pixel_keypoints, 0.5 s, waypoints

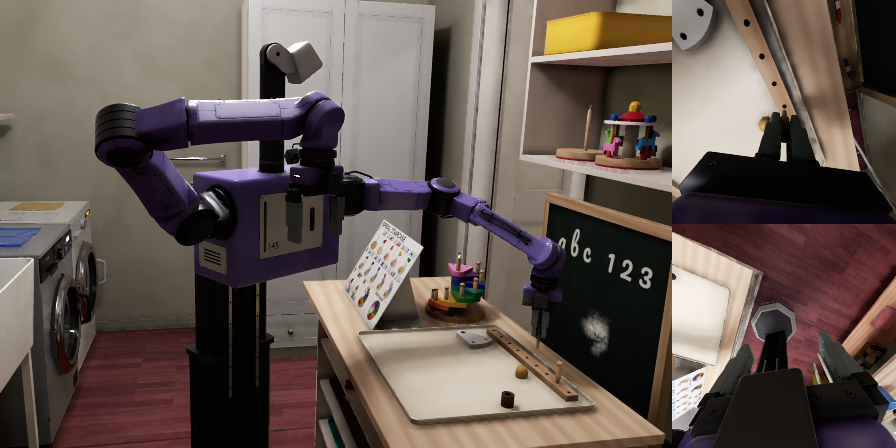R -38 14 1128, -3 98 21, -69 13 -71, 94. L 537 284 1611, -3 98 20, 93 10 -35, 14. Base. Camera 1505, 3 -98 -21

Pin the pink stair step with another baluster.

R480414500 L671526614670586613664584610 B500500500
